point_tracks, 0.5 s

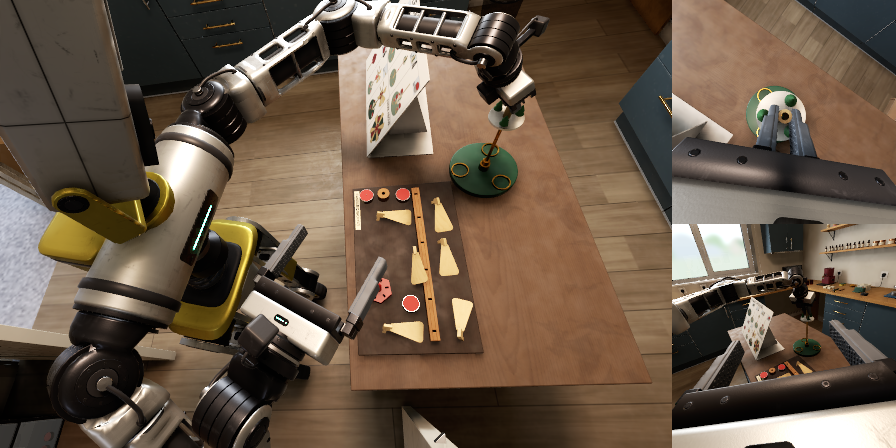R 0 34 412, 50 -77 38, 83 32 -45, 110. L 368 -253 684, 57 18 80, 38 81 -46, 15. Base. Camera 793, -14 -44 -89
0: (281.3, 336.5, 0.366)
1: (295.0, 233.1, 0.441)
2: (381.3, 270.1, 0.382)
10: (501.0, 70.6, 0.588)
11: (515.6, 107.8, 0.676)
12: (505.2, 97.2, 0.692)
base: (0.000, 0.000, 0.000)

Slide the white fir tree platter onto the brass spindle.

0: (281.2, 336.3, 0.366)
1: (294.9, 233.0, 0.441)
2: (381.1, 269.8, 0.383)
10: (493.2, 91.2, 0.629)
11: (507.3, 123.0, 0.718)
12: (499.0, 114.1, 0.732)
